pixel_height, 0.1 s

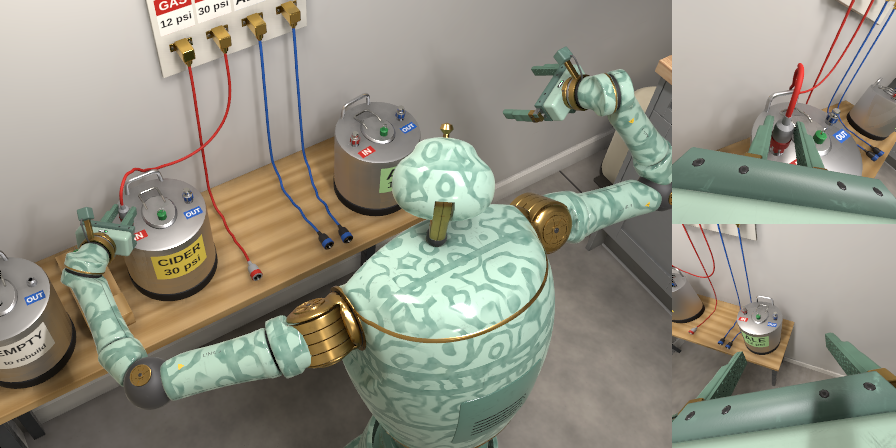R 398 1123 1207, -58 55 60, 55 -27 79, 110. L -451 1333 1052, 15 29 94, 99 0 -16, 29. Base. Camera 1591, 1 79 61, 100 -1 0

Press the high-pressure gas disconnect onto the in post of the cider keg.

R524092467500500500500 L123210260501500500515 B500500500
